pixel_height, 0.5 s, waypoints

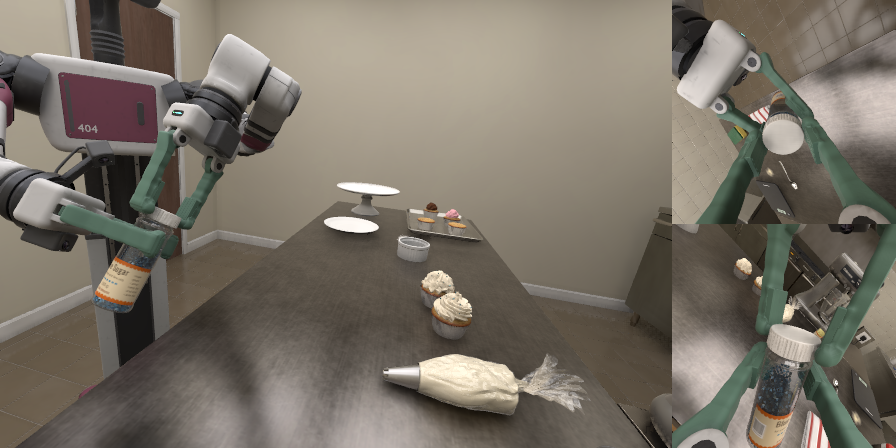R -203 142 351, 95 31 3, 16 -40 -90, 35. L -197 103 369, -27 85 -45, 38 52 76, 41. Camera 318, 3 27 96, 100 -10 0

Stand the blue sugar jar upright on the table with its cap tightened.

R153242177501499500540 L166208214500501499494
